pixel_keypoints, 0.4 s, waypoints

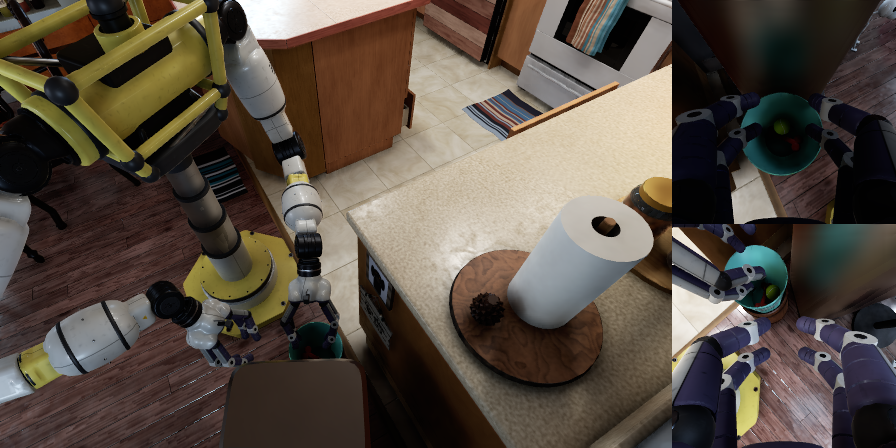R -303 408 1210, 50 59 63, -23 79 -57, 41, tips 29 -34 234, 29 33 234, -29 39 235, -29 -38 234. L -86 408 1279, 3 99 12, -100 2 6, 79, tips 29 52 234, 29 -52 235, -29 -53 234, -29 53 234. Camera 1667, -6 -60 -80

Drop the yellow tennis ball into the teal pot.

R384658500413665503405696498t500500500i500500500m500500500r500500500 L472600484459650485487650484t500500500i500500500m500500499r500500500
